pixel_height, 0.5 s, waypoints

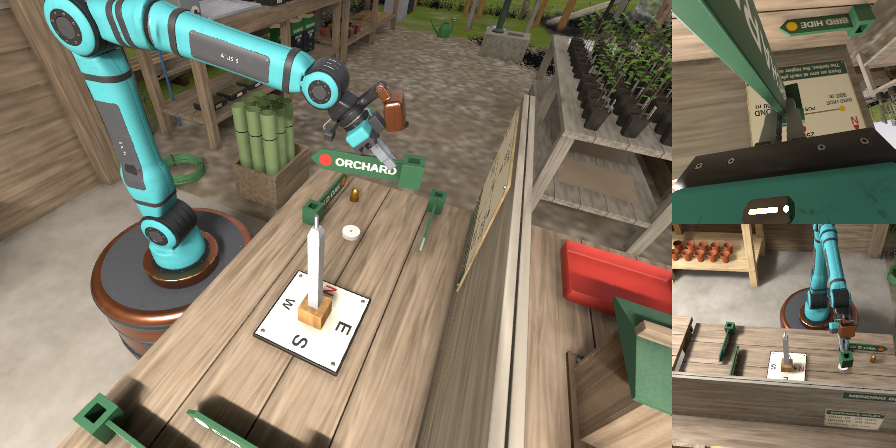R 147 411 667, 69 70 -16, 22 0 98, 8. Camera 712, 3 68 74, 100 -5 0

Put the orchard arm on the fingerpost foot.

R374158358499577500492
